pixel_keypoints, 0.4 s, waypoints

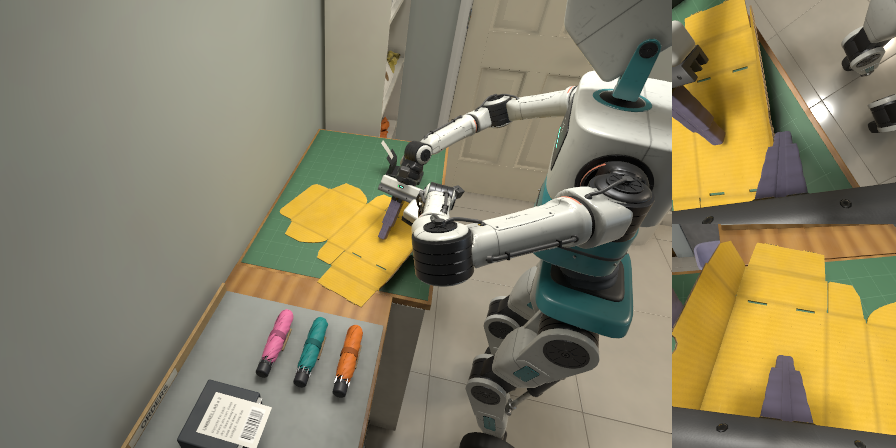R 141 32 1229, -36 91 18, -81 -40 42, 0. L 231 65 1125, 3 47 88, 77 55 -32, 0. Base. Camera 851, 1 -75 -66

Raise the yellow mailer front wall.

R562467507550525507544520508 L566483533569524520563520522 B500500500
